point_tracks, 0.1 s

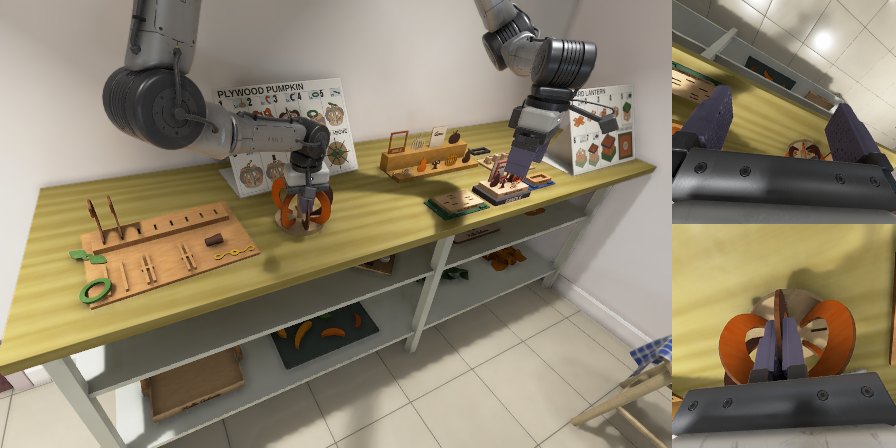R -73 -46 853, -7 80 59, -95 13 -29, 4. L 365 -121 681, -7 84 54, -65 37 -66, 94. Base. Camera 555, 7 -81 -59
0: (305.8, 158.8, 0.782)
1: (309.4, 203.4, 0.856)
2: (300.0, 204.5, 0.850)
10: (548.6, 95.9, 0.617)
11: (515.1, 168.1, 0.643)
12: (532.3, 153.1, 0.719)
base: (0.000, 0.000, 0.000)

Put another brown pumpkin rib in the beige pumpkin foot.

0: (305.9, 158.8, 0.782)
1: (312.9, 203.0, 0.859)
2: (296.5, 204.9, 0.847)
10: (548.5, 96.0, 0.617)
11: (515.0, 168.2, 0.643)
12: (532.3, 153.2, 0.719)
